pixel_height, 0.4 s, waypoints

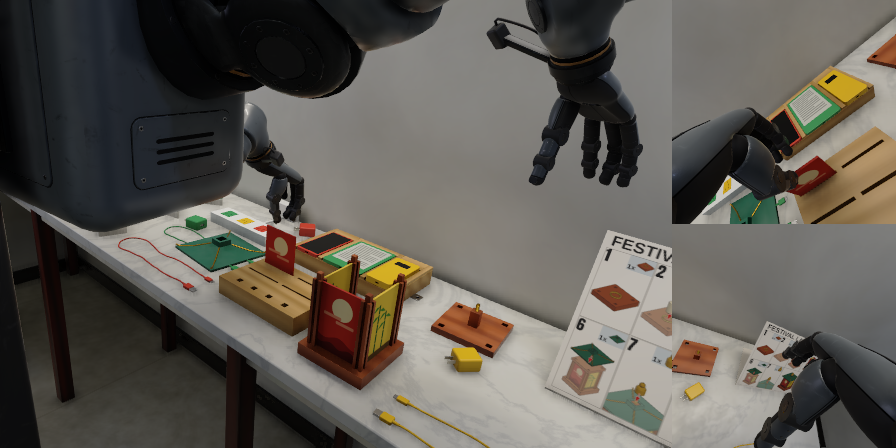R 314 132 591, 0 100 0, 89 0 46, 96, tips 17 -13 122, 29 106 123, 6 107 125, -18 107 121. L -75 364 956, 0 100 0, -64 -1 -77, 21, tips 16 -28 124, 25 -65 125, 6 -66 125, -13 -40 66. Base. Camera 537, 4 36 93, 99 -10 0

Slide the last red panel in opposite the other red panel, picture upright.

R569172405 L281233127500500500501t500500500i500500500m500500500r500500500 B500500500
